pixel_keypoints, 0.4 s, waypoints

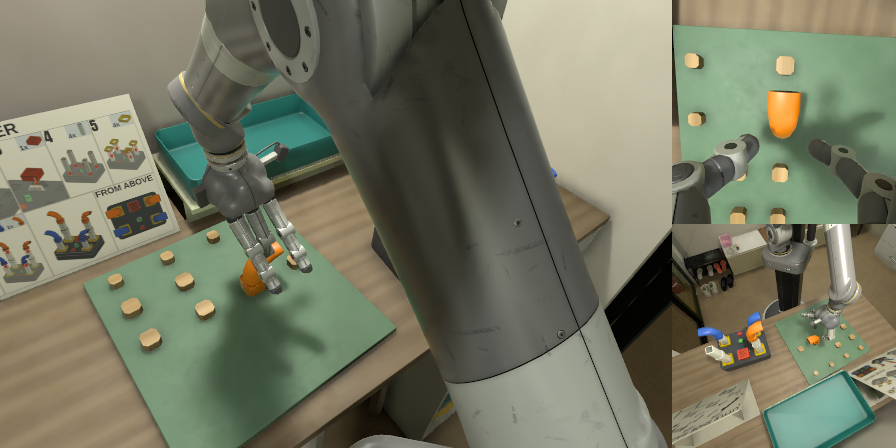R -151 22 765, 3 66 75, 64 56 -53, 51, tips 0 -38 176, 30 123 158, 0 36 178, -30 125 157. Camera 706, 8 -72 -69

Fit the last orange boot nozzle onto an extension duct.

R403507587404550577426587578t500500500i500501499m500500500r500500500
